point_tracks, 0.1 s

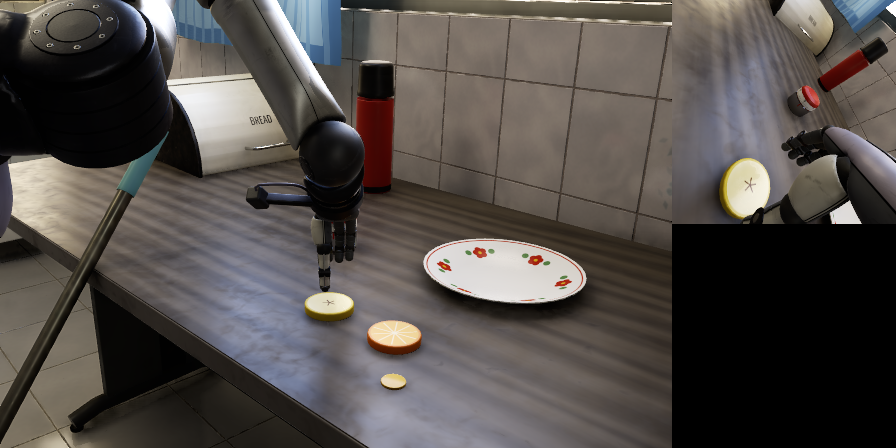R -9 57 854, -1 94 34, 10 -34 94, 77, tips 13 -5 104, 18 84 105, 3 84 105, -10 84 102. Camera 1156, 1 -94 -34
0: (328.5, 177.8, 0.813)
1: (323.7, 282.7, 0.809)
2: (331.7, 252.6, 0.899)
3: (0.013, -0.005, 0.104)
4: (0.018, 0.084, 0.105)
5: (0.003, 0.084, 0.105)
6: (-0.010, 0.084, 0.102)

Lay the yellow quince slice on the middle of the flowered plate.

0: (328.3, 188.4, 0.818)
1: (323.6, 292.8, 0.814)
2: (331.6, 261.7, 0.905)
6: (-0.011, 0.084, 0.102)
